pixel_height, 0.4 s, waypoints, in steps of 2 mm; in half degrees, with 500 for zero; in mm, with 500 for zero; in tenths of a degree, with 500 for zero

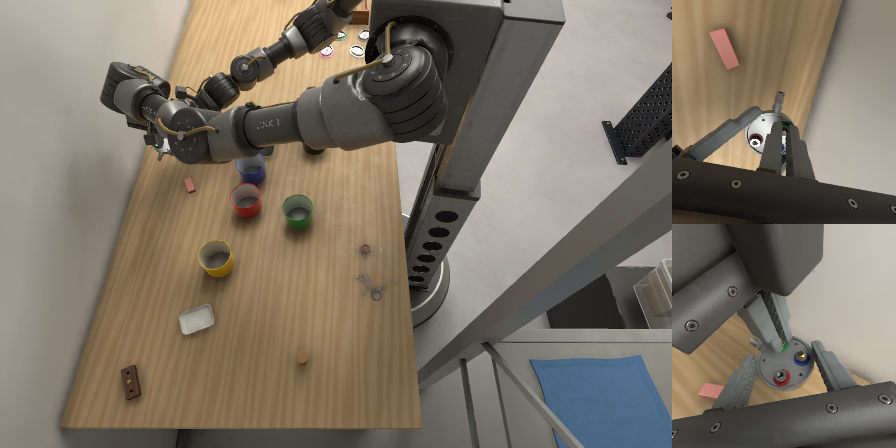R -463 830 734, -77 39 -51, -61 -23 75, 64. L -474 813 716, -29 95 9, -96 -29 5, 7. Base. Camera 1724, 1 87 50, 100 -1 0

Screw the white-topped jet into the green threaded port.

R165140447500500500490 L156141456500499500507 B500500500
